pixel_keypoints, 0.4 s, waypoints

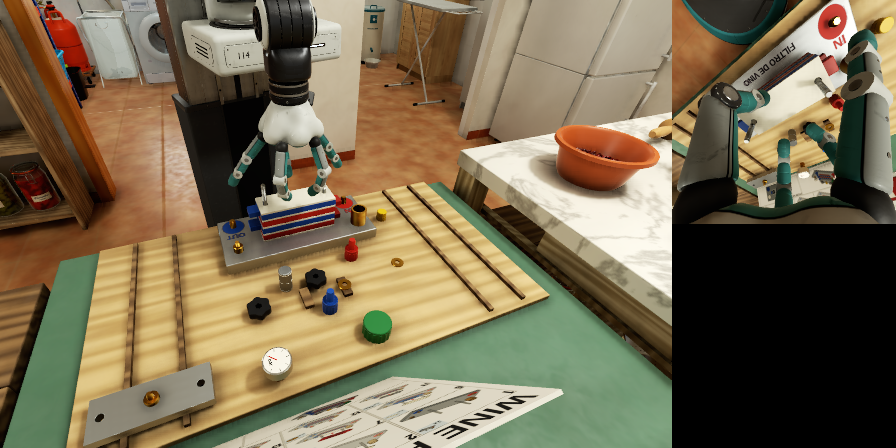R -76 -76 622, -3 78 63, 39 59 -71, 62, tips 0 -40 146, 98 -32 141, 22 31 146, -23 31 146, -102 -33 139. Base. Camera 481, 3 -78 -63

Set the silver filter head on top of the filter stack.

R427318344428412374442452353t500499500i510496492m501501500r499501500l490497491
